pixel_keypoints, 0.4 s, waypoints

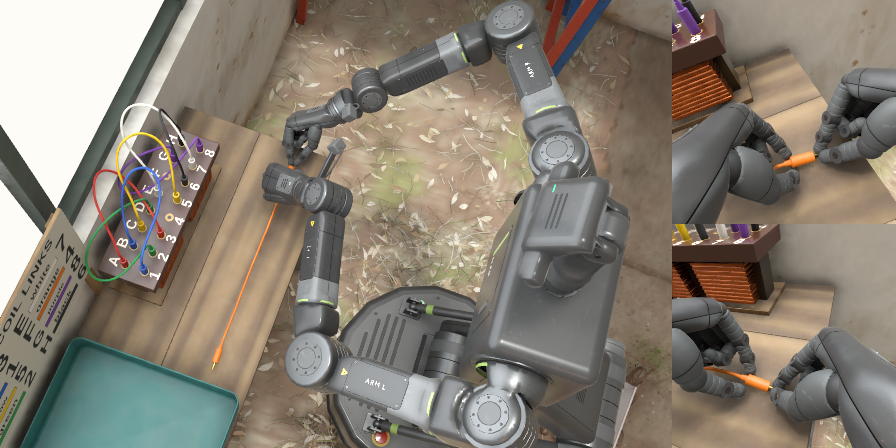R -90 -138 1639, -29 84 46, -94 -34 2, 0, tips 16 39 124, 17 51 125, 7 43 69, -10 41 61, -21 40 55. L -103 -96 1616, 2 -1 100, 94 33 -2, 6, tips 15 -32 124, 16 -61 126, 6 -44 74, -10 -40 66, -21 -39 59. Base. Camera 1509, 10 -34 -94

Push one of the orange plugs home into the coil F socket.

R473328501462406501453401501t500506498i501495498m500500500r500500500l500500500 L445426500455433500446428500t501496499i501507498r500500499l500500500 B500500500
